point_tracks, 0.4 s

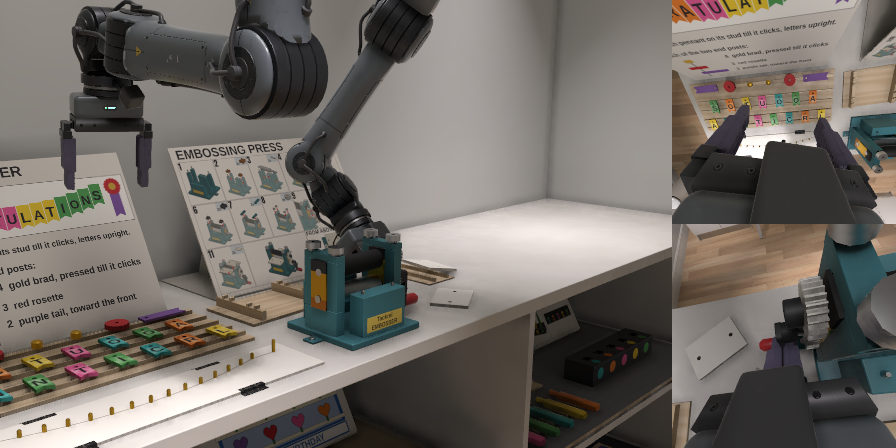R 103 113 1330, 50 79 -34, -70 15 -69, 6. L -336 -67 1130, -8 96 27, 88 -6 46, 94. Base. Camera 413, 1 -98 -20
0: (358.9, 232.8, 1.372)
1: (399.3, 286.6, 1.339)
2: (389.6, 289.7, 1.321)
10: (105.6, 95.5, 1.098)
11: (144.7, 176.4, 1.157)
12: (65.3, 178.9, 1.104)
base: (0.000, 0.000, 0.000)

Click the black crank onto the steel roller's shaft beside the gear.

0: (360.0, 232.7, 1.373)
1: (402.5, 286.0, 1.344)
2: (387.8, 290.3, 1.317)
10: (104.5, 95.3, 1.096)
11: (143.5, 176.4, 1.155)
12: (63.9, 178.7, 1.102)
